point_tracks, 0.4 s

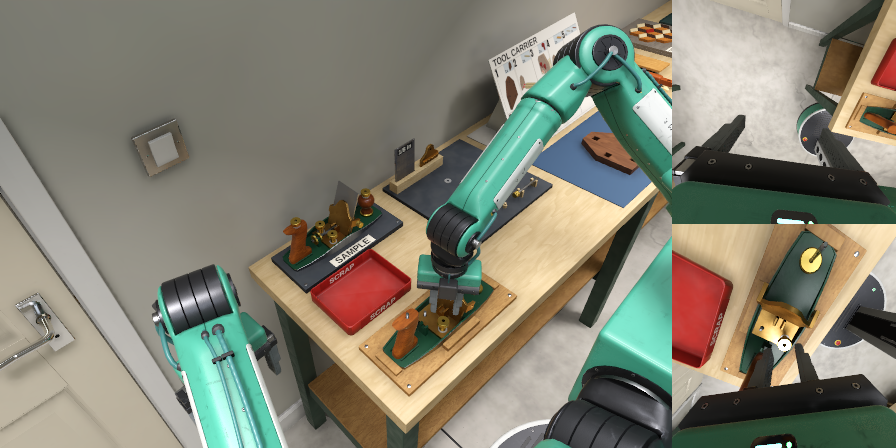R 214 162 966, 8 72 69, 98 9 -20, 32. L -134 238 691, 9 72 69, 72 -53 46, 110. Base. Camera 894, -9 -72 -69
0: (448.8, 264.6, 0.884)
1: (430.6, 303.7, 0.971)
2: (457.4, 306.9, 0.961)
10: (218.0, 345.6, 0.608)
11: (275.2, 362.4, 0.721)
12: (200.6, 425.9, 0.661)
base: (0.000, 0.000, 0.000)

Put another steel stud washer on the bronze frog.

0: (451.5, 222.1, 0.907)
1: (434.4, 264.8, 0.993)
2: (458.9, 265.9, 0.986)
10: (218.4, 345.4, 0.608)
11: (275.4, 362.3, 0.721)
12: (200.7, 425.7, 0.660)
